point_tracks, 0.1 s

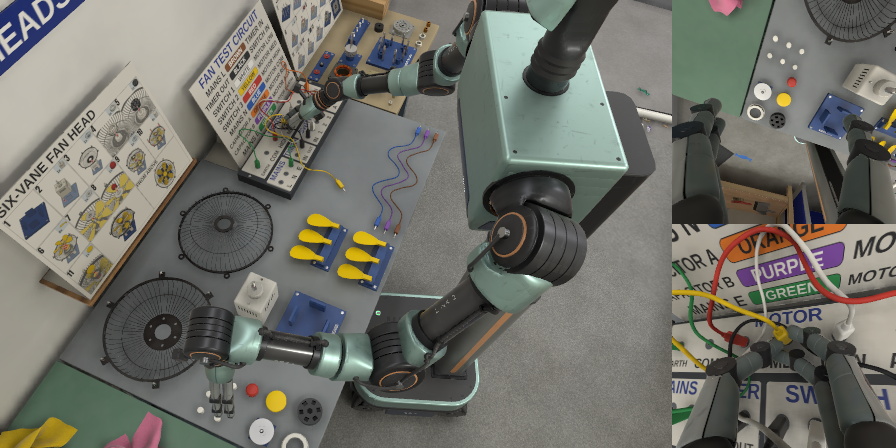R -157 -324 1599, -72 29 63, 33 -65 68, 0, tips 0 -10 143, 12 10 148, -12 -7 141. L -206 289 971, -4 51 86, 5 -86 51, 126, tips 0 75 145, 12 -74 147, -12 -74 147. Base. Camera 2070, 5 -51 -86
0: (311.7, 105.4, 1.523)
1: (284.8, 123.6, 1.592)
2: (287.3, 120.4, 1.606)
3: (0.000, -0.010, 0.143)
4: (0.012, 0.010, 0.148)
5: (-0.012, -0.007, 0.141)
10: (219.8, 353.9, 0.868)
11: (235.1, 334.9, 1.009)
12: (223.0, 410.8, 0.934)
13: (0.000, 0.075, 0.145)
14: (0.012, -0.074, 0.147)
15: (-0.012, -0.074, 0.147)
base: (0.000, 0.000, 0.000)

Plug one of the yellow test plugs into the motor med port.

0: (312.6, 105.4, 1.523)
1: (286.0, 124.1, 1.593)
2: (288.5, 120.9, 1.606)
4: (0.012, 0.008, 0.144)
5: (-0.012, 0.009, 0.145)
10: (219.1, 352.7, 0.869)
11: (234.6, 334.0, 1.010)
12: (222.4, 409.7, 0.935)
